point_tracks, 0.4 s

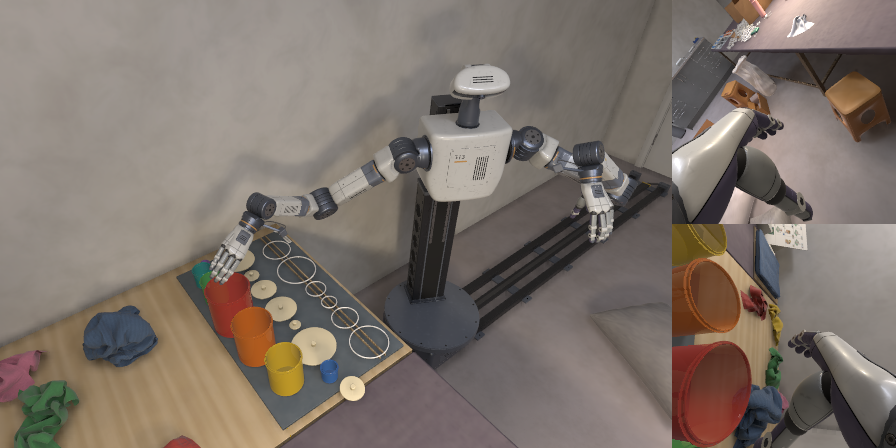R -341 136 1435, -62 68 40, -2 49 -87, 96, tips 15 -22 117, 21 116 118, 4 116 119, -12 117 116, -28 113 96. L 759 8 1435, 2 78 62, -15 -61 78, 96, tips 15 12 123, 21 -106 124, 4 -106 125, -13 -107 122, -28 -104 102. Base. Camera 1253, -2 -78 -62
0: (245.1, 241.3, 1.387)
1: (227.9, 256.7, 1.485)
2: (219.4, 278.4, 1.384)
3: (0.015, -0.022, 0.117)
4: (0.021, 0.116, 0.118)
5: (0.004, 0.116, 0.119)
6: (-0.012, 0.117, 0.116)
7: (-0.028, 0.113, 0.096)
10: (595.1, 193.5, 1.360)
11: (572.1, 214.3, 1.480)
12: (593.2, 237.6, 1.390)
13: (0.015, 0.012, 0.123)
14: (0.021, -0.106, 0.124)
15: (0.004, -0.106, 0.125)
16: (-0.013, -0.107, 0.122)
17: (-0.028, -0.104, 0.102)
base: (0.000, 0.000, 0.000)

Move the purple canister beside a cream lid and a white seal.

0: (245.3, 241.2, 1.386)
1: (228.1, 256.6, 1.484)
2: (219.6, 278.3, 1.383)
10: (595.2, 193.3, 1.361)
11: (572.2, 214.2, 1.480)
12: (593.3, 237.5, 1.390)
base: (0.000, 0.000, -0.107)
